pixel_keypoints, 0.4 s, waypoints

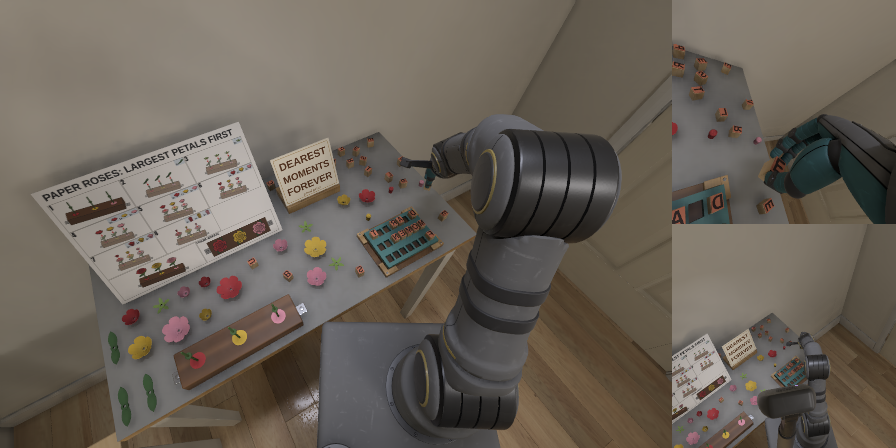R 232 -109 773, -5 53 84, 39 -77 51, 15, tips 12 25 104, 21 52 106, 6 53 105. Base. Head 1 57. Camera 737, 0 -54 -84

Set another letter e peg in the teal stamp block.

R605398489587450502593445486t502514496i499492497m499494497 B500500500 E500499
